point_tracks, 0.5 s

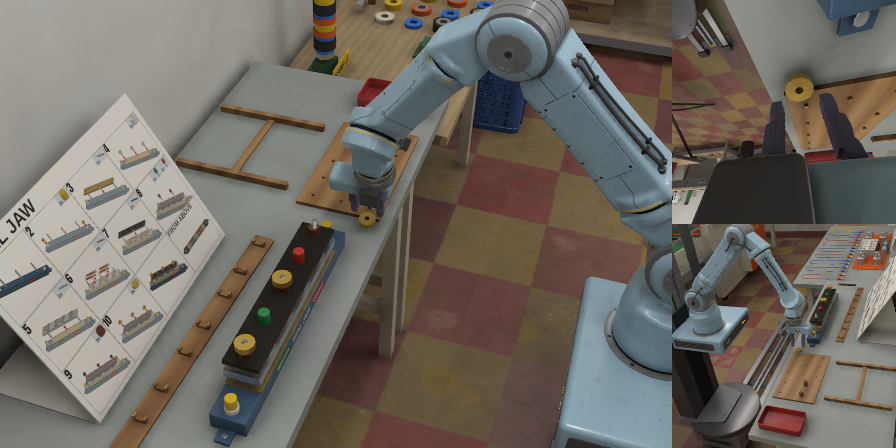R 72 -26 1490, 7 59 80, -95 -21 24, 35. Base. Camera 1003, 0 -75 -66
0: (373.5, 163.6, 1.393)
1: (391.1, 211.3, 1.483)
2: (361.3, 204.8, 1.496)
base: (0.000, 0.000, 0.000)

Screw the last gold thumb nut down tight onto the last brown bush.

0: (372.5, 175.3, 1.409)
1: (390.0, 221.8, 1.499)
2: (360.5, 215.2, 1.512)
